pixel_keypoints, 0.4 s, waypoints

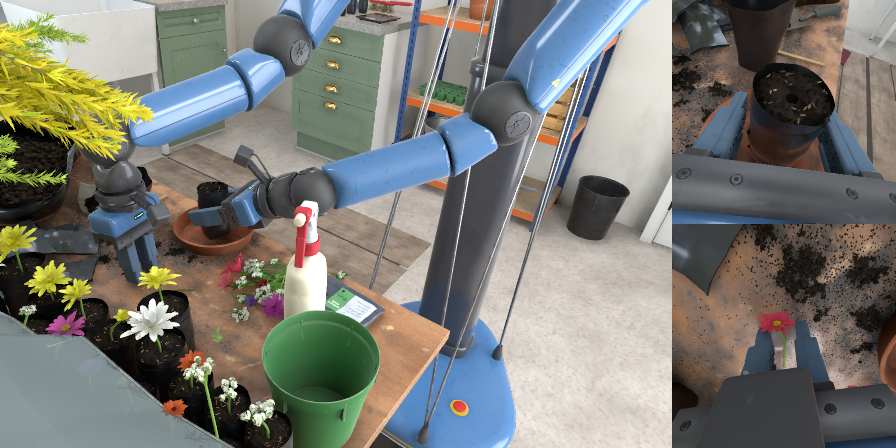R -316 75 772, 1 86 51, 42 -47 78, 23. L -228 -29 866, -87 10 49, 39 -47 79, 67. Camera 518, 7 -84 -54

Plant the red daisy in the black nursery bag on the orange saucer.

R289470499297577502315559496 L426463500387461498361491503
